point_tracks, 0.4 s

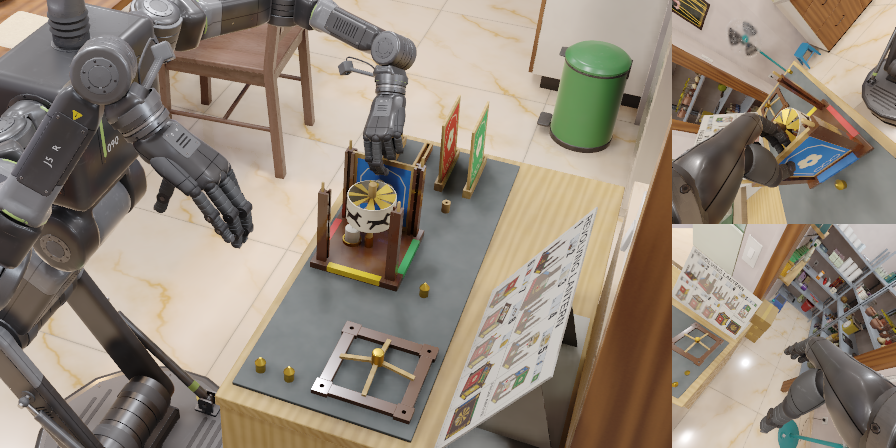R -168 -10 1179, -3 77 64, 94 25 -25, 96, tips 15 -12 123, 21 106 124, 4 106 125, -13 107 122, -28 104 102. L 95 -118 1863, 18 83 53, 38 -56 73, 17, tips 15 -31 124, 24 -63 126, 6 -63 125, -10 -41 62, -21 -39 57. Base. Camera 2119, 3 -77 -64
0: (195.8, 136.0, 1.102)
1: (160.5, 203.6, 1.193)
2: (243.6, 226.3, 1.165)
3: (0.015, -0.012, 0.123)
4: (0.021, 0.106, 0.124)
5: (0.004, 0.106, 0.125)
6: (-0.013, 0.107, 0.122)
7: (-0.028, 0.104, 0.102)
10: (373.1, 109.7, 1.799)
11: (386.1, 158.7, 1.876)
12: (379.7, 168.2, 1.849)
13: (0.015, -0.031, 0.124)
14: (0.024, -0.063, 0.126)
15: (0.006, -0.063, 0.125)
16: (-0.010, -0.041, 0.062)
17: (-0.021, -0.039, 0.057)
base: (0.000, 0.000, 0.000)

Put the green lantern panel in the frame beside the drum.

0: (195.9, 136.0, 1.102)
1: (160.6, 203.6, 1.193)
2: (243.8, 226.3, 1.165)
10: (380.3, 89.0, 1.778)
11: (393.6, 136.9, 1.863)
12: (387.3, 149.7, 1.826)
13: (0.015, -0.025, 0.124)
14: (0.024, -0.069, 0.126)
15: (0.006, -0.068, 0.125)
16: (-0.010, -0.041, 0.065)
17: (-0.021, -0.039, 0.059)
